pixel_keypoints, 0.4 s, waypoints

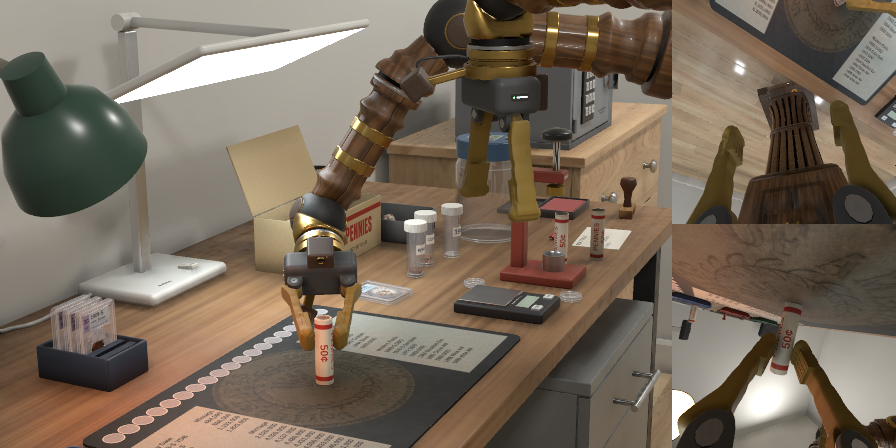R -14 126 1280, 4 63 -78, 100 -3 3, 19. L 161 -27 1114, 2 97 25, -30 -23 93, 100. Camera 496, -2 -97 -25

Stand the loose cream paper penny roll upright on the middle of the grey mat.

R483560500454664499520661500 L662278500635440500687477500
